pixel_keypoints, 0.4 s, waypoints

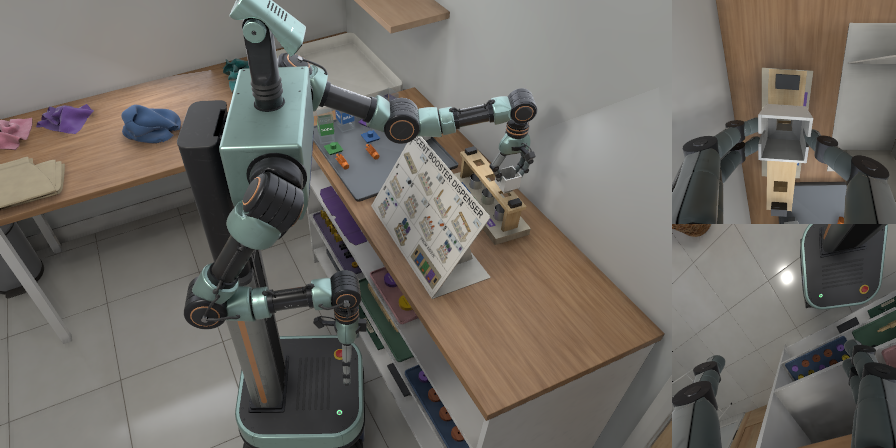R 35 336 1467, 6 78 62, 11 -63 77, 126, tips 0 -75 146, 12 74 147, -12 74 147. L 506 -147 1678, 7 70 71, -94 28 -18, 46, tips 0 32 145, 12 -31 147, -12 -31 147. Base. Camera 1315, -6 -71 -71

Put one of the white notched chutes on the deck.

R510647500i500500500m500500500 L676378502663430504679423502t500482495i500515497m500515497 B500500500
